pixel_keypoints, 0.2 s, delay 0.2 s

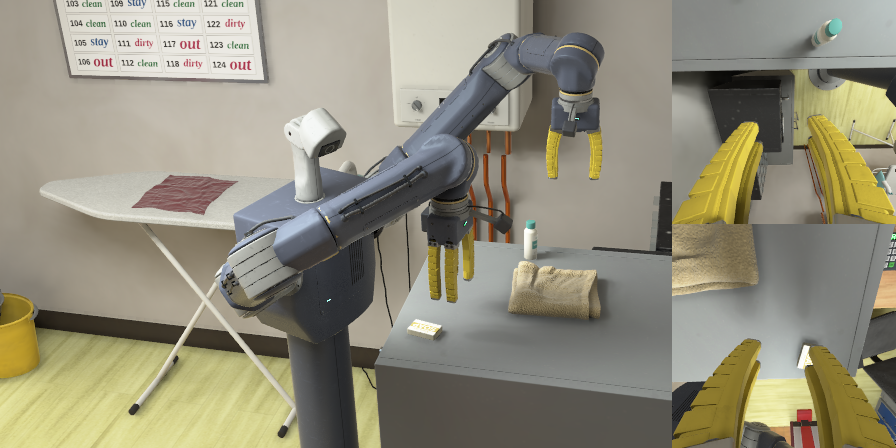R 206 109 1705, 9 89 44, -45 43 -78, 59. L 481 -103 1951, 8 89 45, -97 -3 24, 60. Camera 946, -8 -89 -44

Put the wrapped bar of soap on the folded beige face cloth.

R585537491596612490579642493 L736340500716422500753423500
